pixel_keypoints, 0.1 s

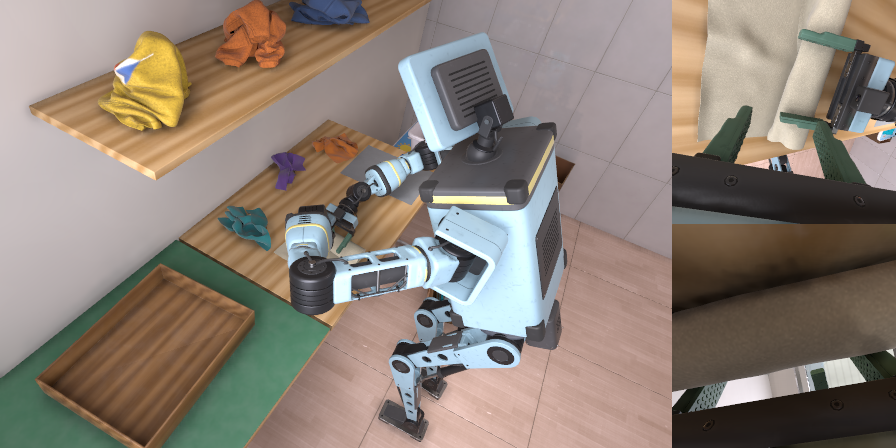R -38 57 1526, -56 78 -28, 82 46 -35, 108. L -36 50 1426, 12 32 94, 54 -82 20, 65. Base. Camera 1149, 10 -71 -69

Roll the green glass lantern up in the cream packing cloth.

R508480504474509504504536504 L481505500496504501479541499 B500500500
